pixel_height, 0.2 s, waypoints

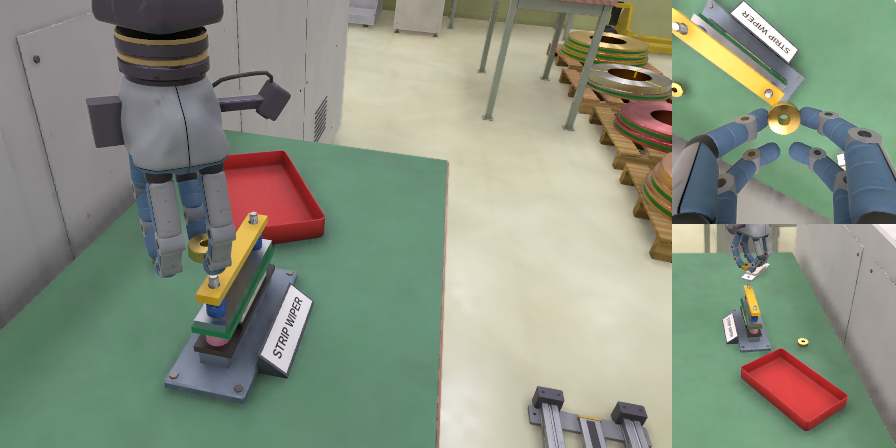R -112 264 360, -1 100 0, 48 0 -88, 25, tips 18 -20 146, 18 21 147, -18 12 144, -18 -12 144. Base. Camera 433, 3 54 84, 100 -6 0

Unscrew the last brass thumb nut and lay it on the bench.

R171264170499553499485t500509498i499486496m500496499r500504499 B500500500
